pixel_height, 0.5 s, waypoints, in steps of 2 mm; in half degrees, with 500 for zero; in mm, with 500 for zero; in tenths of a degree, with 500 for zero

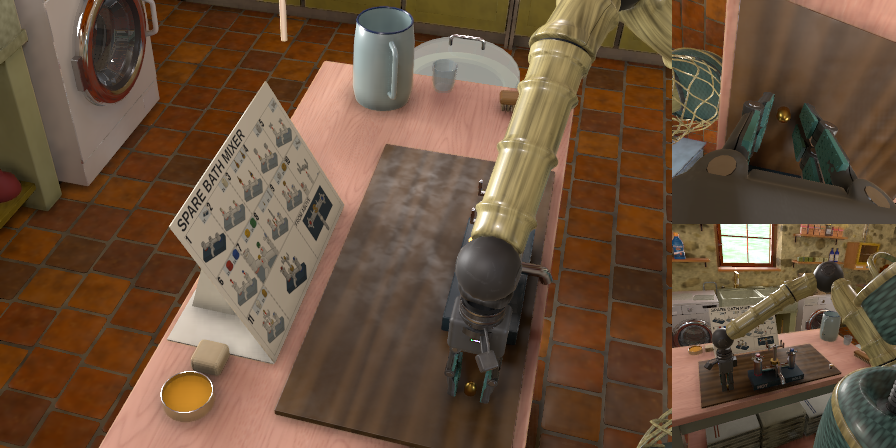R 202 1025 826, 0 100 0, -96 0 28, 37. Base. Camera 1925, 0 65 76, 100 0 0

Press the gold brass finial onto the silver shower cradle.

R470382446500500500463 B500500500
